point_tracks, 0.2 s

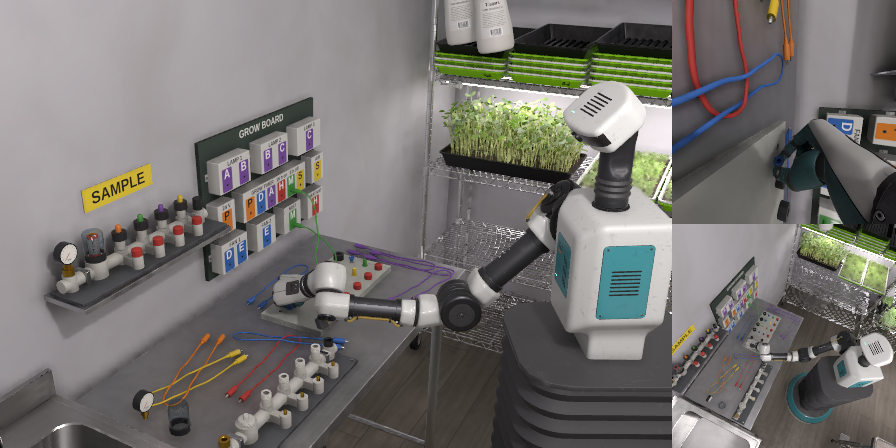R -121 211 1866, -1 35 94, -100 0 -1, 0, tips 15 36 125, 16 58 126, 7 44 69, -10 40 61, -21 40 55. Base. Camera 975, 0 -92 -40
0: (286.2, 292.0, 1.754)
1: (292.5, 303.7, 1.866)
2: (284.8, 303.7, 1.866)
3: (0.015, 0.036, 0.125)
4: (0.016, 0.058, 0.126)
5: (0.007, 0.044, 0.069)
6: (-0.010, 0.040, 0.061)
7: (-0.021, 0.040, 0.055)
base: (0.000, 0.000, 0.000)

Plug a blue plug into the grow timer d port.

0: (286.2, 292.0, 1.753)
1: (292.5, 303.7, 1.866)
2: (284.8, 303.7, 1.866)
3: (0.016, 0.043, 0.123)
4: (0.017, 0.052, 0.125)
5: (0.006, 0.044, 0.069)
6: (-0.011, 0.041, 0.060)
